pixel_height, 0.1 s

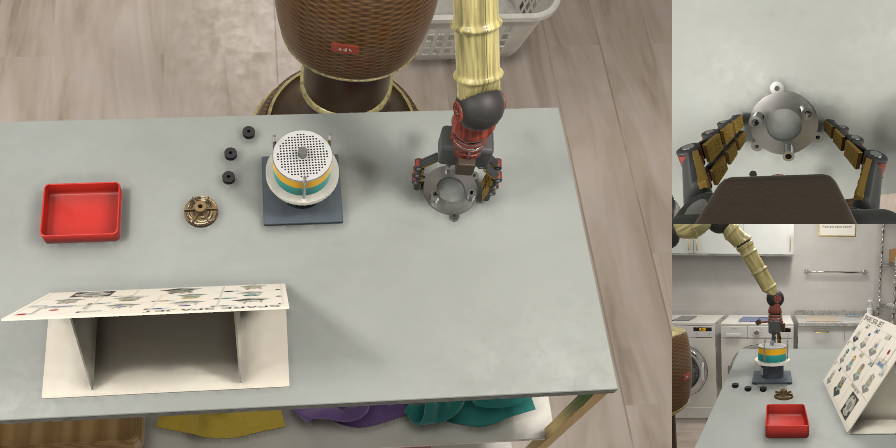R 301 1506 857, 0 100 1, -100 0 5, 120. Base. Camera 1522, 5 89 46, 100 -5 0

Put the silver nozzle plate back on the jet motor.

R450187013500500500500
